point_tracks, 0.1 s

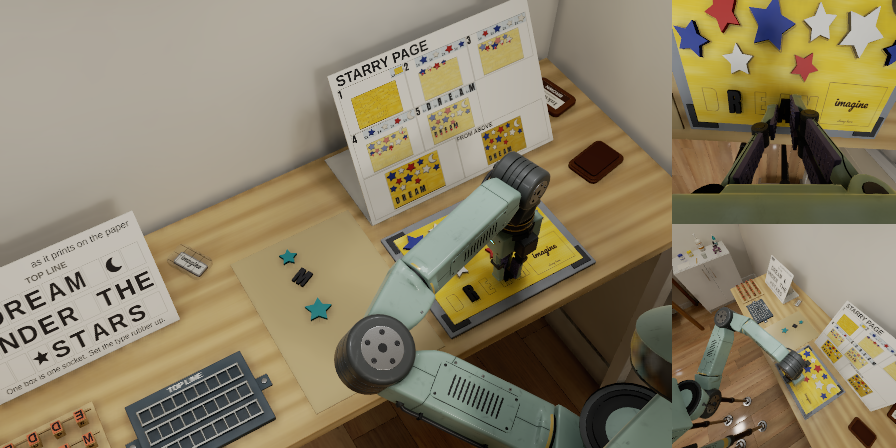R 295 77 1487, 7 58 81, 83 -49 28, 15. Base. Camera 2147, -5 -60 -80
0: (510.6, 227.3, 1.389)
1: (496.0, 271.9, 1.482)
2: (511.5, 261.9, 1.491)
base: (0.000, 0.000, 0.000)

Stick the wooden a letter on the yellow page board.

0: (510.0, 229.6, 1.394)
1: (496.6, 273.2, 1.487)
2: (510.1, 264.6, 1.496)
